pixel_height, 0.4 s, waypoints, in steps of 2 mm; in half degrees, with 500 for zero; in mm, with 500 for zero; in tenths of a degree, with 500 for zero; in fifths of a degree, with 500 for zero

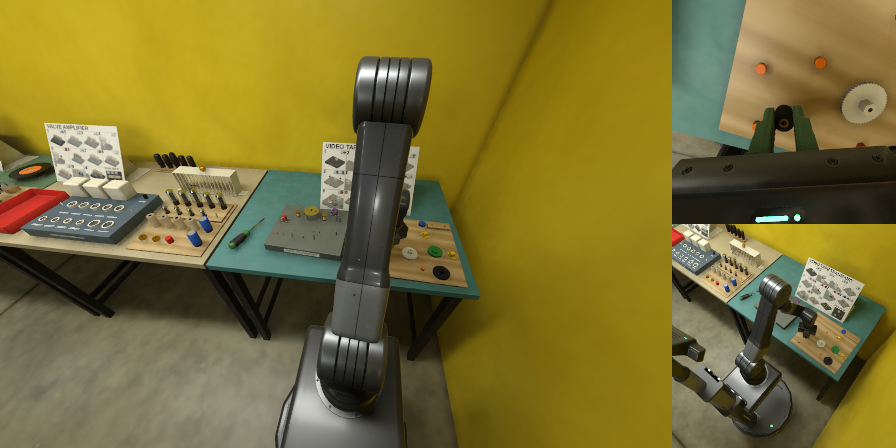R 179 632 524, 0 100 0, 96 0 29, 19. Base. Head 8 43. Camera 1527, 0 69 72, 100 0 0

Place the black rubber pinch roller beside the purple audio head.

R357223468500445500481 B500500500
